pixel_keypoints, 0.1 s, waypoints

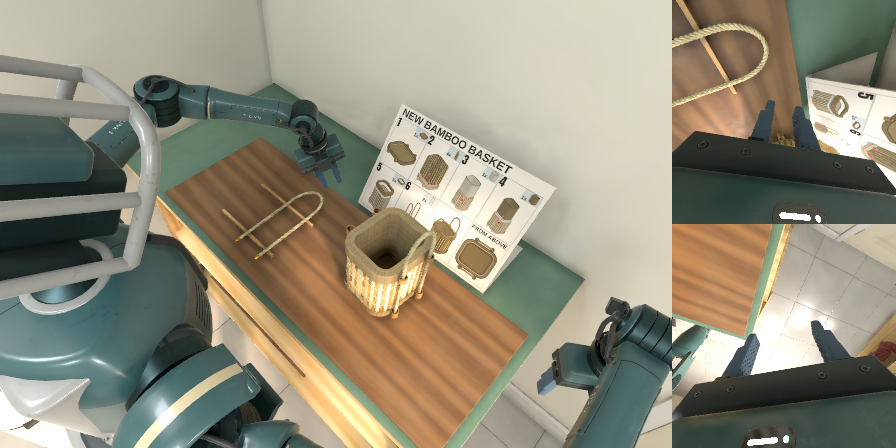R 367 261 646, 0 62 79, 98 14 -12, 73. L -13 -113 1073, 28 58 77, 92 -40 -3, 26. Base. Camera 901, 0 -63 -78

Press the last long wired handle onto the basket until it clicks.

R772709501702739501763757501 L480387556490429563477442547 B500500500
